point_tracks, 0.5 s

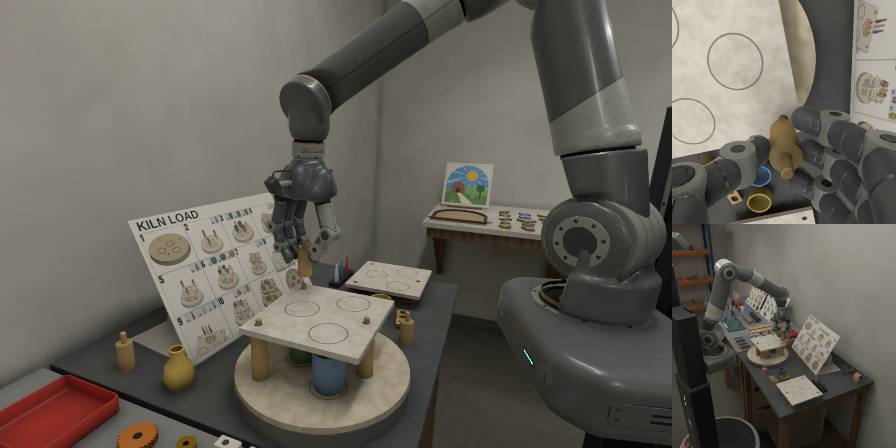R -59 50 723, -5 96 28, -79 -21 57, 22, tips 0 -23 175, 30 14 176, 0 23 179, -30 16 177. Base. Camera 441, 2 -97 -24
0: (306.2, 187.6, 0.690)
1: (312.4, 251.9, 0.711)
2: (296.0, 246.4, 0.736)
3: (0.000, -0.023, 0.175)
4: (0.030, 0.014, 0.176)
5: (0.000, 0.023, 0.179)
6: (-0.030, 0.016, 0.177)
base: (0.000, 0.000, 0.000)

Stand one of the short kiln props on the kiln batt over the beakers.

0: (305.8, 192.6, 0.692)
1: (309.0, 255.6, 0.717)
2: (298.4, 252.0, 0.732)
3: (0.000, -0.017, 0.173)
5: (0.000, 0.013, 0.176)
6: (-0.030, 0.016, 0.176)
